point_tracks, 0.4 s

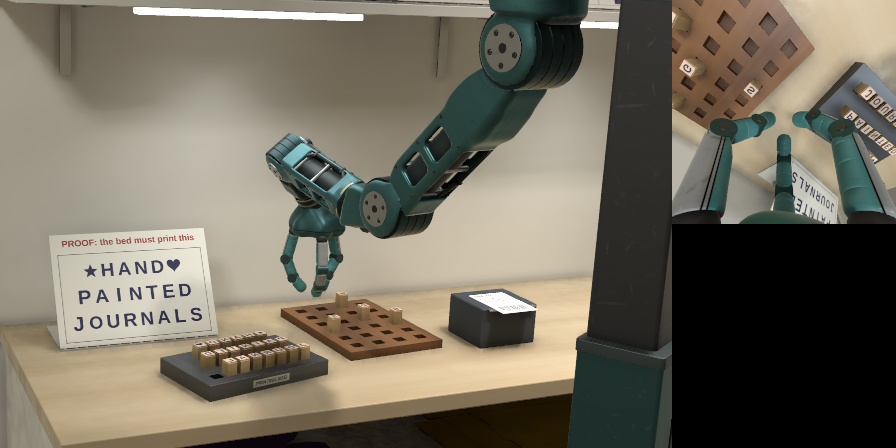R -39 107 1963, -6 97 22, -71 12 -70, 25, tips 0 -21 153, 18 10 152, -18 10 153. Base. Camera 649, 5 -97 -22
0: (316.1, 217.2, 1.936)
1: (321.7, 281.9, 1.979)
2: (303.3, 285.9, 1.947)
3: (0.000, -0.021, 0.153)
4: (0.018, 0.010, 0.152)
5: (-0.018, 0.010, 0.153)
base: (0.000, 0.000, 0.000)

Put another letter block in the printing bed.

0: (336.1, 223.4, 1.978)
1: (334.3, 285.3, 2.026)
2: (331.6, 292.2, 1.983)
3: (0.000, -0.020, 0.153)
4: (0.018, 0.011, 0.153)
